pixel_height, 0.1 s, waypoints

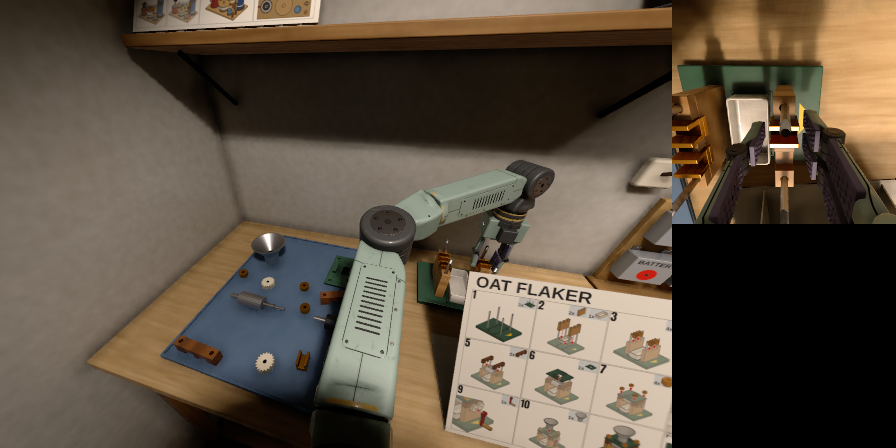R 417 437 463, 0 100 0, 96 0 -29, 40. Base. Camera 550, 0 56 83, 100 0 0

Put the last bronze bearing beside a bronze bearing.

R488251159501500499500 B500500500
